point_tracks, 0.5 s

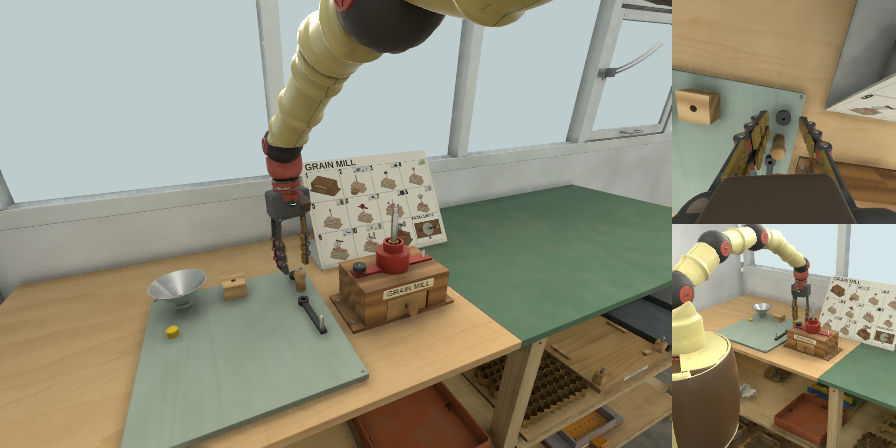R -104 88 771, 3 93 38, 82 -24 52, 48. Base. Camera 428, -2 -92 -38
0: (288.3, 212.9, 0.725)
1: (280.1, 263.1, 0.753)
2: (304.9, 254.6, 0.788)
base: (0.000, 0.000, 0.000)

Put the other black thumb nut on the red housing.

0: (289.2, 220.2, 0.732)
1: (281.0, 269.7, 0.760)
2: (305.5, 261.0, 0.795)
